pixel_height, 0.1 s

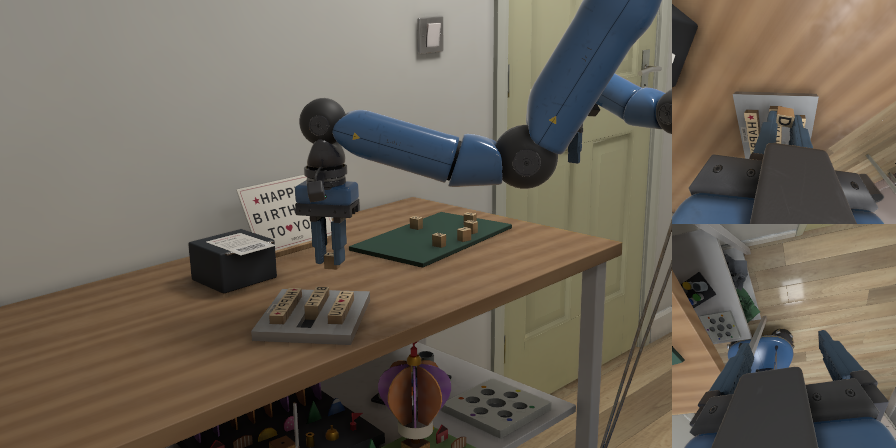R 516 408 1910, 0 100 0, 75 0 66, 94. L -28 421 1302, 1 100 0, 94 0 -35, 22. Base. Camera 505, -1 27 96, 100 4 0

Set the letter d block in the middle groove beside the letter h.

R561160098 L318266081500492501479 B500500500
